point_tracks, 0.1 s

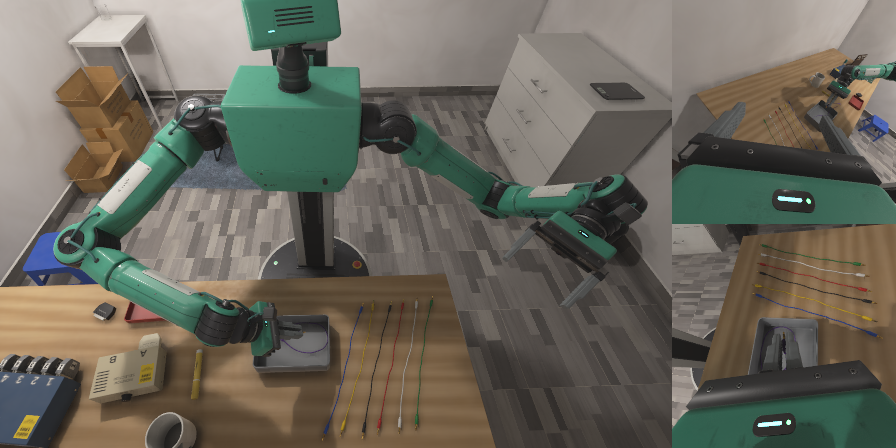R -98 267 801, 70 30 65, 25 74 -62, 7. L 371 99 593, -72 69 -4, -65 -65 39, 110. Camera 923, 0 -64 -77
0: (253.7, 326.3, 0.723)
1: (294.6, 325.8, 0.809)
2: (296.5, 336.0, 0.792)
10: (581.5, 231.5, 0.599)
11: (506.4, 252.6, 0.619)
12: (569.9, 303.3, 0.568)

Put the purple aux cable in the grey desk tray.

0: (259.1, 333.7, 0.733)
1: (297.4, 333.6, 0.821)
2: (299.1, 341.1, 0.809)
10: (581.4, 231.5, 0.599)
11: (506.3, 252.7, 0.619)
12: (569.8, 303.4, 0.568)
